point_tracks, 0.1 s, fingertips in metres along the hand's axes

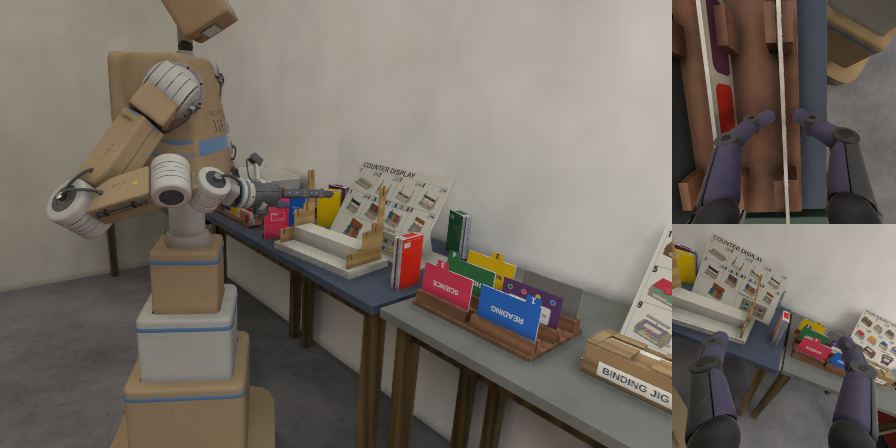R -70 -54 1060, 72 4 69, 69 -13 -72, 126, tips 0 -74 146, 0 74 147. L -404 -71 1884, 16 99 1, -79 14 -60, 21, tips 0 19 146, 0 -18 147. Base. Camera 506, 5 -96 -28
0: (258.2, 194.2, 0.977)
1: (283.4, 203.8, 1.112)
2: (325.6, 193.0, 1.008)
3 thumb: (0.000, -0.074, 0.146)
4 index: (0.000, 0.074, 0.147)
10: (227.3, 174.9, 1.883)
11: (227.6, 205.6, 1.872)
12: (237.1, 204.4, 1.896)
13 thumb: (0.000, 0.019, 0.146)
14 index: (0.000, -0.018, 0.147)
base: (0.000, 0.000, 0.000)

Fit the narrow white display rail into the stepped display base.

0: (258.2, 194.3, 0.977)
1: (283.3, 203.8, 1.112)
2: (325.6, 193.0, 1.008)
10: (227.4, 174.9, 1.883)
11: (228.5, 205.4, 1.874)
12: (236.3, 204.5, 1.894)
13 thumb: (0.000, 0.015, 0.146)
14 index: (0.000, -0.012, 0.147)
